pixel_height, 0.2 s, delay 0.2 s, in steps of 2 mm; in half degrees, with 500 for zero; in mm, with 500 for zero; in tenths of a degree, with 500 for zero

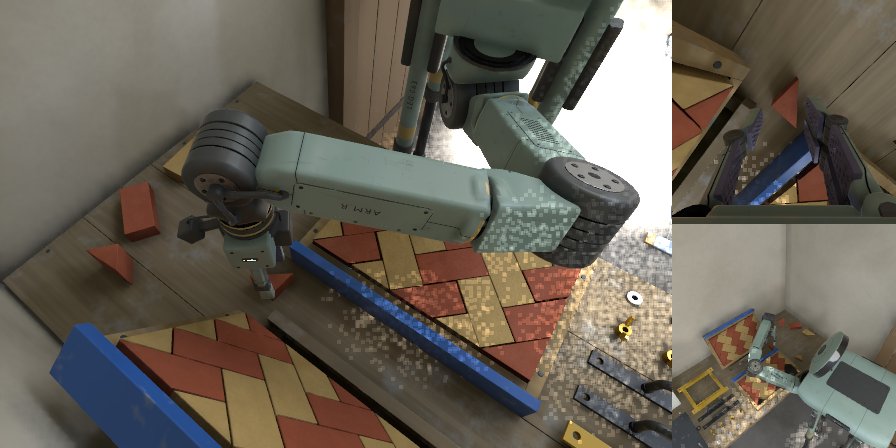R -104 531 257, 0 100 1, -6 -1 100, 46. Base. Camera 1454, -1 84 54, 100 1 0

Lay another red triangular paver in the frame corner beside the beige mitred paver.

R269280447500500500500 B500500500
